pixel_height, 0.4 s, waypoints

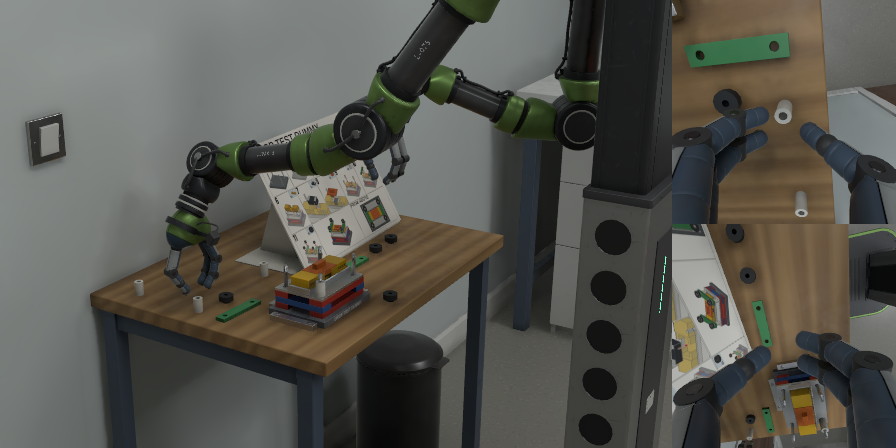R 96 637 2092, 0 100 -1, 78 0 -62, 22, tips 0 -20 146, 12 19 146, -12 19 147. L -276 787 1864, 6 100 6, -74 8 -67, 27, tips 0 23 145, 12 -21 146, -12 -21 147. Base. Camera 848, 0 34 94, 100 0 0

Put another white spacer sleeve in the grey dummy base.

R381174211500500500501t500500500i500500499m500500500 L194296031500500500498t500498500i500502500m500502500 B500500500
